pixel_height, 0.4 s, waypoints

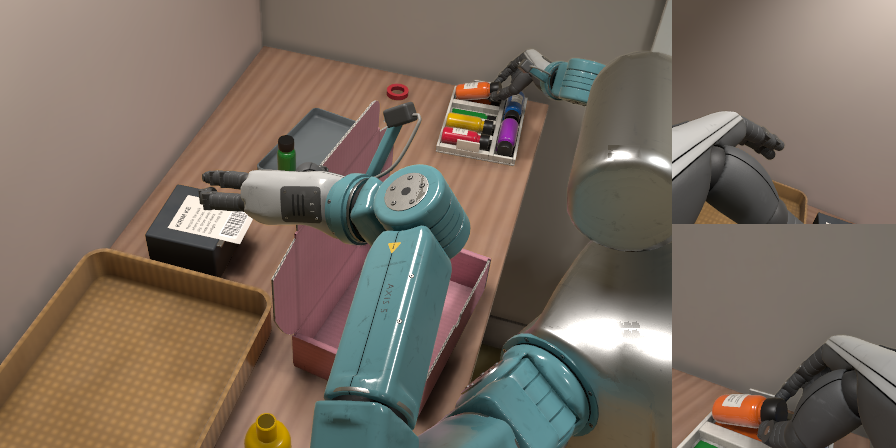R 315 912 1316, -60 75 29, 27 -16 95, 12, tips 16 27 124, 15 64 125, 6 44 66. L -65 589 679, -23 53 82, 97 6 23, 96, tips 15 12 123, 21 -106 124, 4 -106 125. Base. Camera 960, 1 69 72, 100 -1 0

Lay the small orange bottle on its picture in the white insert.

R495091036500500500488t500503500i500495499m501500501 L266177371500500500500 B500500500
